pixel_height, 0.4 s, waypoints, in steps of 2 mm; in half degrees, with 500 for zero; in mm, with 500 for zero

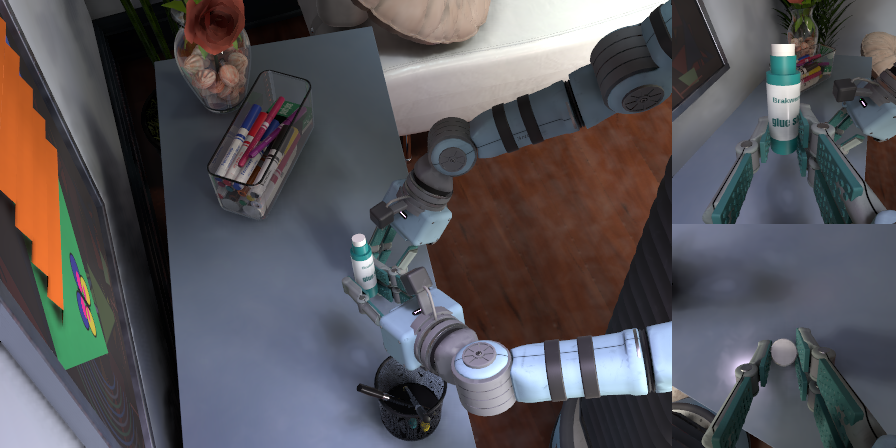R -20 1204 692, -45 83 -33, -59 1 81, 23. L -34 1038 587, -54 40 74, 83 11 55, 23. Camera 1894, -6 84 54, 100 7 0

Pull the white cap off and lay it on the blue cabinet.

R377274345500500499540 L364282428499500500477
